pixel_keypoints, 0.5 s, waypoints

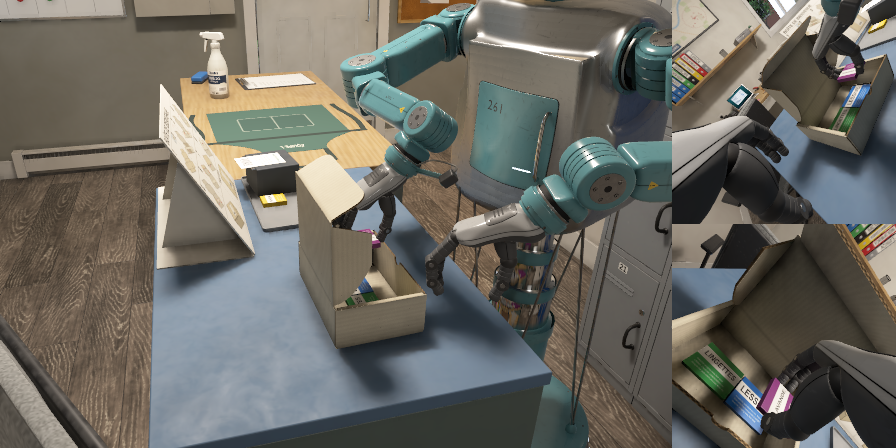R 53 24 1006, -3 83 56, -96 13 -25, 40, tips 15 20 125, 21 74 125, 4 75 125. L 179 86 781, -13 88 47, 98 18 -6, 61, tips 15 -9 124, 21 -85 125, 4 -85 125. Base. Camera 1430, 0 -89 -45

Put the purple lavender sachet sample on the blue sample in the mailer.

R520488527528568523505574527t501518497i499489498m500492498 L651475501659600501598583501t500500500i500500500m500500500 B500499500
